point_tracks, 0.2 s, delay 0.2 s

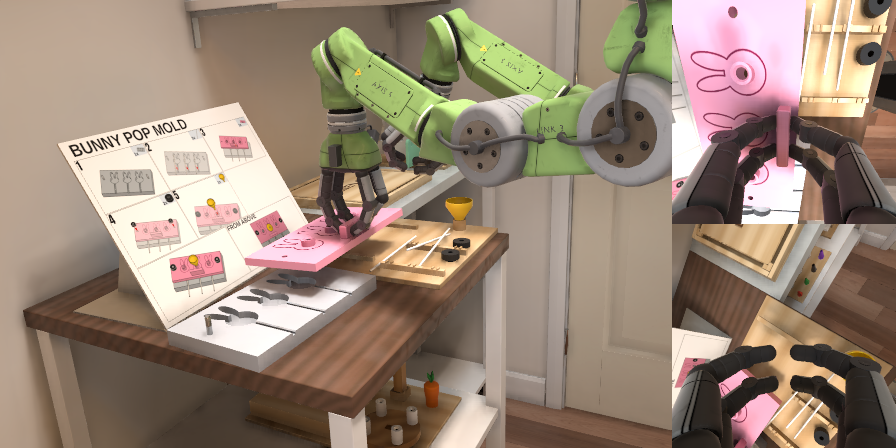R 135 -103 1197, -22 82 53, 98 20 9, 13, tips 18 -15 130, 18 14 130, -18 14 130, -18 -14 130. L 29 -1 1021, 7 95 31, 85 10 -51, 7, tips 18 11 145, 18 -12 146, -18 -12 146, -18 11 145. Base. Camera 396, -7 -95 -30
0: (426.2, 109.0, 1.133)
1: (398.8, 166.0, 1.195)
2: (415.7, 169.6, 1.198)
3: (0.018, -0.015, 0.130)
4: (0.018, 0.014, 0.130)
5: (-0.018, 0.014, 0.130)
6: (-0.018, -0.014, 0.130)
10: (348.0, 148.2, 0.984)
11: (360.3, 223.4, 1.014)
12: (345.8, 221.7, 1.028)
13: (0.018, 0.011, 0.145)
14: (0.018, -0.012, 0.146)
15: (-0.018, -0.012, 0.146)
16: (-0.018, 0.011, 0.145)
base: (0.000, 0.000, 0.000)

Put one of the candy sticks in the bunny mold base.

0: (411.1, 118.0, 1.050)
1: (393.9, 186.8, 1.095)
2: (412.0, 190.2, 1.083)
10: (316.8, 162.2, 0.896)
11: (328.7, 244.0, 0.928)
12: (317.2, 242.3, 0.938)
13: (0.018, -0.020, 0.124)
14: (0.018, 0.035, 0.109)
15: (-0.018, 0.035, 0.109)
16: (-0.018, -0.034, 0.110)
